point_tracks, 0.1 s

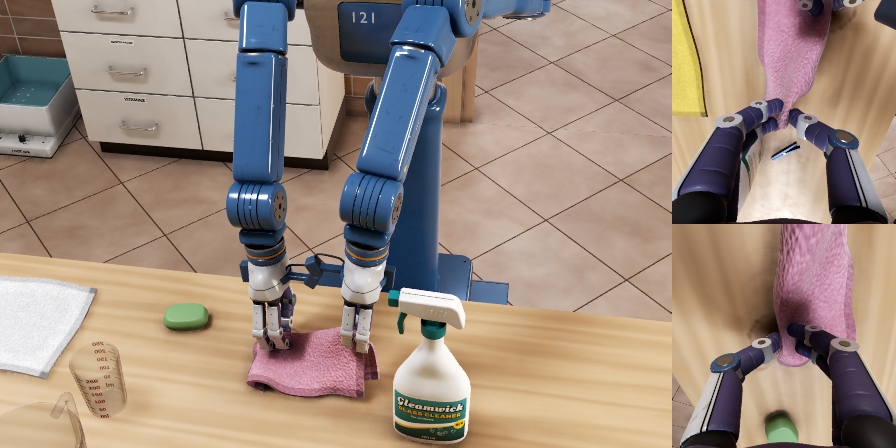R -84 174 1462, 13 86 50, -31 51 -80, 8, tips 0 -9 144, 12 12 146, -12 20 145. L 32 163 1368, -6 82 57, 20 -55 81, 6, tips 0 12 145, 12 -8 147, -12 -14 146. Camera 1113, -5 -75 -66
0: (269.0, 270.4, 1.402)
1: (284.6, 329.0, 1.473)
2: (278.2, 339.9, 1.451)
3: (0.000, -0.009, 0.144)
4: (0.012, 0.012, 0.146)
5: (-0.012, 0.020, 0.145)
10: (363.6, 269.7, 1.299)
11: (358.7, 328.9, 1.378)
12: (355.6, 340.2, 1.358)
13: (0.000, 0.012, 0.145)
14: (0.012, -0.008, 0.147)
15: (-0.012, -0.014, 0.146)

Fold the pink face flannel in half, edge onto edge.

0: (268.4, 269.1, 1.399)
1: (283.4, 329.3, 1.467)
2: (278.8, 337.1, 1.451)
3: (0.000, 0.001, 0.140)
4: (0.012, 0.002, 0.143)
5: (-0.012, 0.013, 0.144)
10: (363.7, 269.9, 1.299)
11: (358.4, 330.2, 1.376)
12: (356.0, 339.1, 1.360)
13: (0.000, 0.003, 0.142)
14: (0.012, 0.000, 0.144)
15: (-0.012, -0.010, 0.144)
